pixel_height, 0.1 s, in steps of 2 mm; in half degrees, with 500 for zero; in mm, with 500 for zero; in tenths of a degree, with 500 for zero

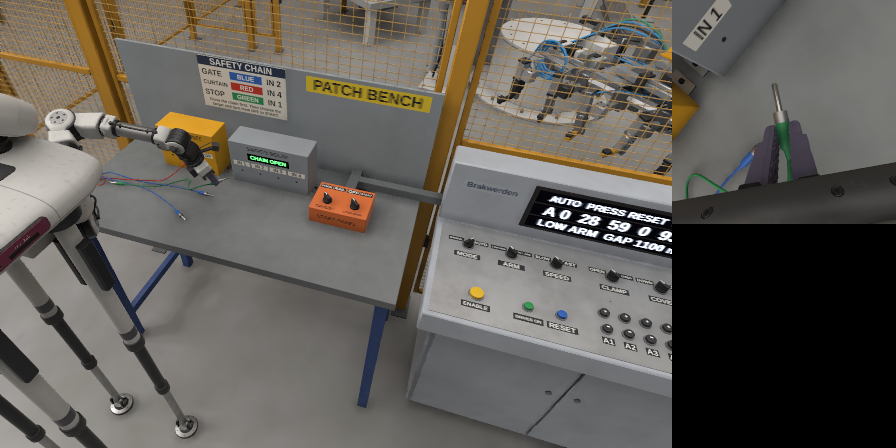R -409 989 1220, 32 92 24, 58 1 -81, 12. Base. Camera 1994, 3 70 71, 100 -4 0

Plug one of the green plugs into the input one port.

R219177503501469499488 B500500500
